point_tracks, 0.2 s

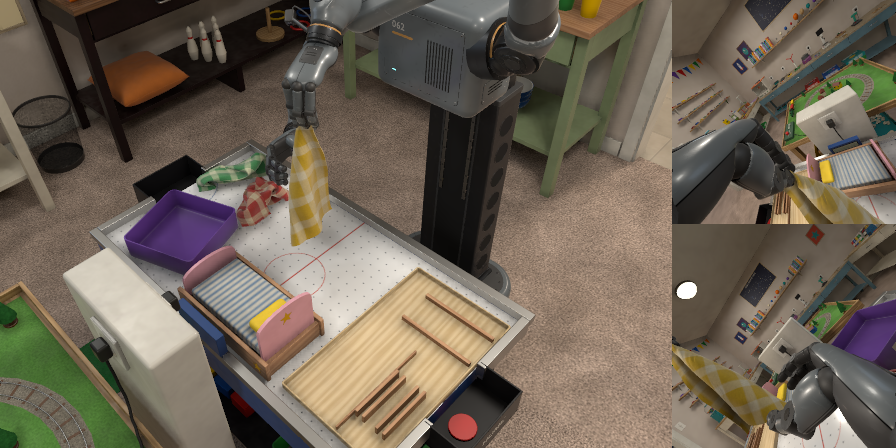R -95 -131 1408, 43 61 -66, -90 33 -28, 40, tips 17 19 124, 26 75 125, 6 75 125, -15 75 121. L -65 -193 1137, -2 83 55, 41 -50 77, 0, tips 16 -38 124, 24 -50 125, 6 -47 125, -13 -47 121. Base. Camera 1070, -4 -72 -69
0: (274.1, 138.4, 1.488)
1: (305.6, 161.6, 1.417)
2: (281.4, 169.6, 1.400)
3: (0.017, 0.019, 0.124)
4: (0.026, 0.075, 0.125)
5: (0.006, 0.075, 0.125)
6: (-0.015, 0.075, 0.121)
10: (298.9, 54.0, 1.071)
11: (302.4, 116.2, 1.145)
12: (297.5, 120.2, 1.130)
13: (0.016, -0.038, 0.124)
14: (0.024, -0.050, 0.125)
15: (0.006, -0.047, 0.125)
16: (-0.013, -0.047, 0.121)
base: (0.000, 0.000, 0.000)

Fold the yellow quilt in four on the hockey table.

0: (280.2, 137.2, 1.491)
1: (310.0, 161.2, 1.417)
2: (285.4, 168.6, 1.402)
5: (0.006, 0.076, 0.124)
6: (-0.015, 0.075, 0.122)
10: (294.1, 53.3, 1.079)
11: (302.2, 117.0, 1.145)
12: (297.9, 120.6, 1.129)
13: (0.020, -0.063, 0.113)
14: (0.023, -0.035, 0.118)
15: (0.006, -0.040, 0.121)
